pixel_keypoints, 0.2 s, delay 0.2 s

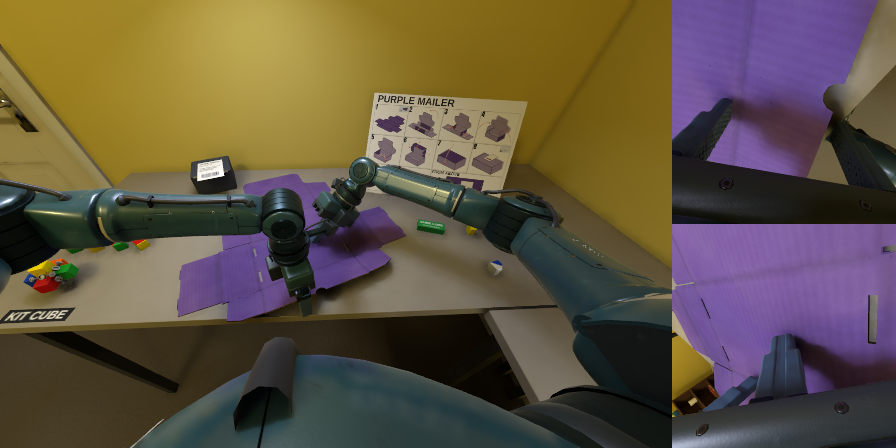R -54 36 584, -59 74 34, 70 25 67, 0. L -79 138 474, 0 73 68, 40 63 -67, 94. Base. Head -13 43. Camera 444, 0 -73 -69

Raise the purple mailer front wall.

R505470511476521512481523511 L452533523469622521453559517 B500500500
